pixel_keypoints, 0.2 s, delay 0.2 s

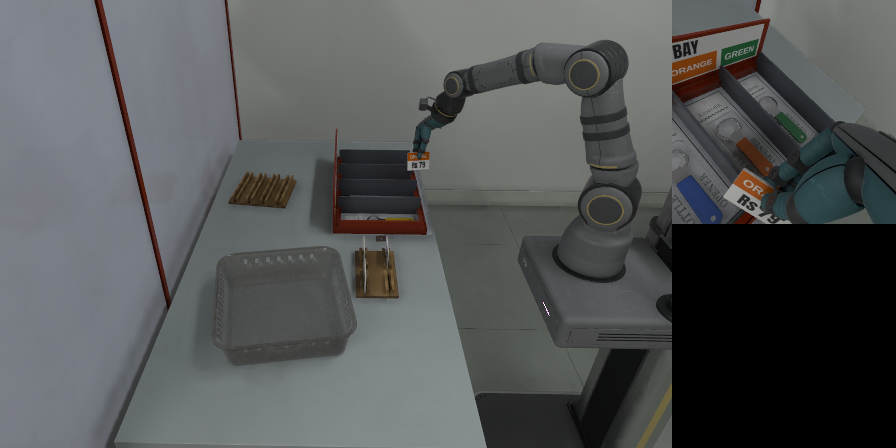R 215 -181 1348, -22 95 25, -23 -29 93, 0, tips 13 33 104, 21 43 106, 5 45 105. Base. Camera 731, 0 -83 -55

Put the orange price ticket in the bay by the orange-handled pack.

R590319511586390514580387511t502508497i499496499m500496498
